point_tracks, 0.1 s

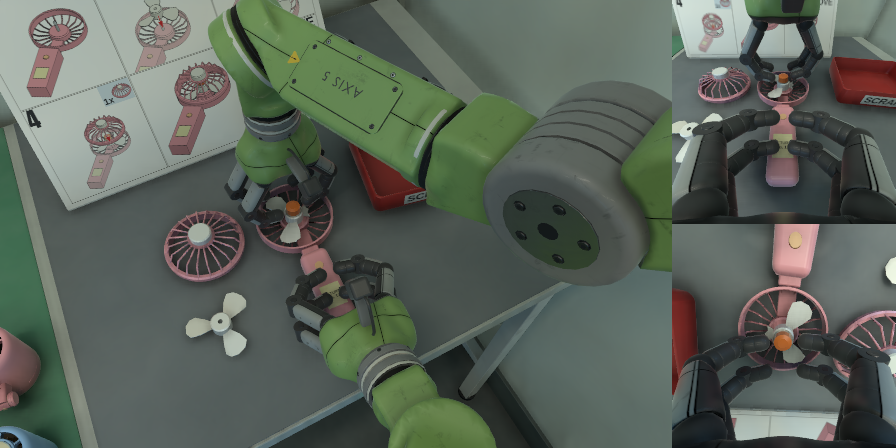R -65 -29 701, 1 54 84, -85 46 -28, 27, tips 18 -21 131, 18 22 131, -18 21 130, -18 -21 131. L -7 64 622, -35 -46 81, 92 -34 20, 8, tips 18 12 130, 18 -12 131, -18 -12 131, -18 12 131. Base. Camera 604, -1 -53 -85
0: (275.4, 139.5, 0.600)
1: (300.9, 193.0, 0.708)
2: (269.5, 209.0, 0.695)
3: (0.018, -0.021, 0.131)
4: (0.018, 0.022, 0.131)
5: (-0.018, 0.021, 0.130)
6: (-0.018, -0.021, 0.131)
10: (371.0, 345.3, 0.524)
11: (340.0, 273.9, 0.625)
12: (317.9, 282.4, 0.619)
13: (0.018, 0.012, 0.130)
14: (0.018, -0.012, 0.131)
15: (-0.018, -0.012, 0.131)
16: (-0.018, 0.012, 0.131)
base: (0.000, 0.000, 0.000)

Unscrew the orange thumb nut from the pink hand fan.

0: (284.4, 137.1, 0.602)
1: (307.4, 198.6, 0.703)
2: (278.4, 199.1, 0.703)
3: (0.018, -0.017, 0.131)
4: (0.018, 0.017, 0.131)
5: (-0.018, 0.017, 0.130)
6: (-0.018, -0.017, 0.131)
10: (369.6, 350.5, 0.532)
11: (338.7, 279.5, 0.632)
12: (317.1, 287.9, 0.627)
13: (0.018, 0.011, 0.131)
14: (0.018, -0.011, 0.131)
15: (-0.018, -0.010, 0.132)
16: (-0.018, 0.023, 0.137)
